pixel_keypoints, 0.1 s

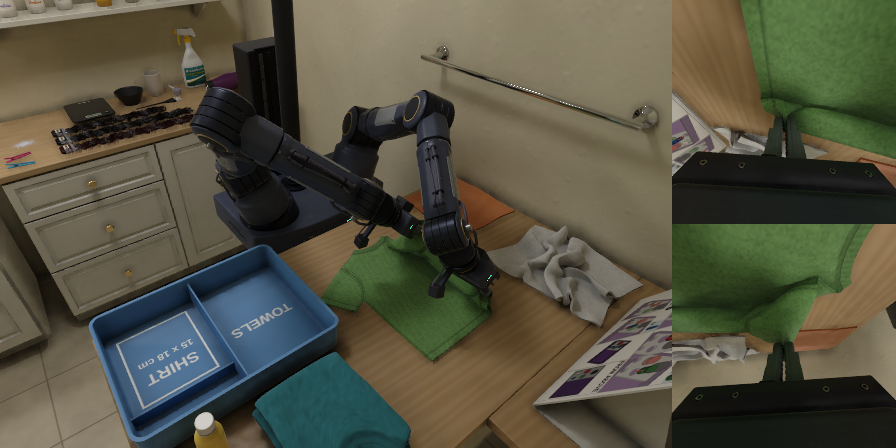R 191 8 1048, 60 26 76, -60 -49 64, 3. L 324 143 947, 53 55 64, -54 -36 76, 4. Base. Camera 733, 0 -79 -61

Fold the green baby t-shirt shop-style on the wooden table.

R547495502575515504571510499 L621562501639594503649603497 B500500500
